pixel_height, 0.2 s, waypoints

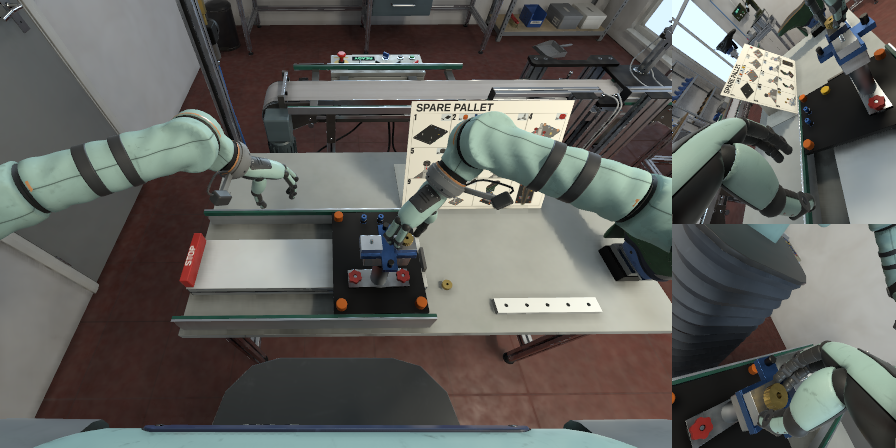R 132 468 291, 0 100 1, -89 1 -46, 32, tips 12 17 105, 20 61 106, 5 62 106. L -120 469 386, 0 100 0, -87 0 -50, 46, tips 13 -10 105, 20 -68 106, 5 -69 105. Base. Head 0 54. Camera 718, 0 82 57, 100 0 0

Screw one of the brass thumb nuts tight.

R406237251499445499490t501507500i500495500m500495500 L276197250500500500501t500500500i500500500m500500500 B500500500
